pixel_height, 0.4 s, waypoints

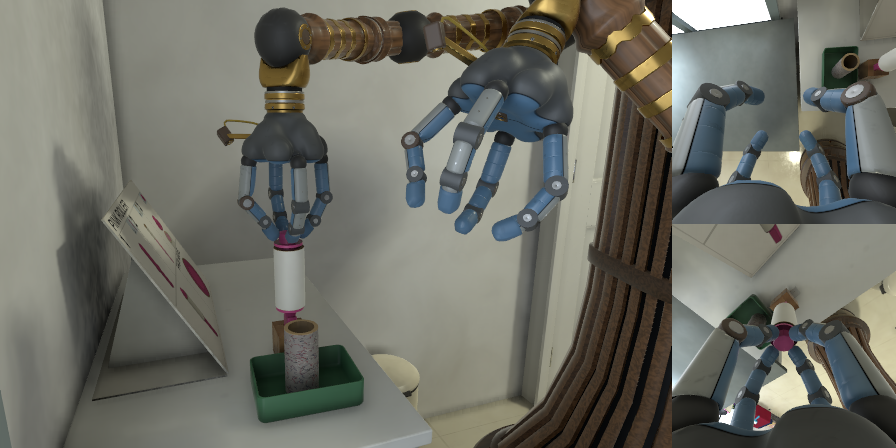R -77 169 683, 0 100 0, 91 0 41, 27, tips 0 -23 178, 23 1 178, -1 23 178, -24 -1 178. L 134 93 469, -42 88 -24, -81 -24 54, 78, tips 0 49 179, 48 0 179, 0 -49 178, -49 0 179. Camera 394, 0 23 97, 100 0 0

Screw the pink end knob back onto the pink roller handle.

R287229223500444500509t500496500i504499500m501504499r496501500 L459207301500500500501t500500500i501500500m500500500r500500500
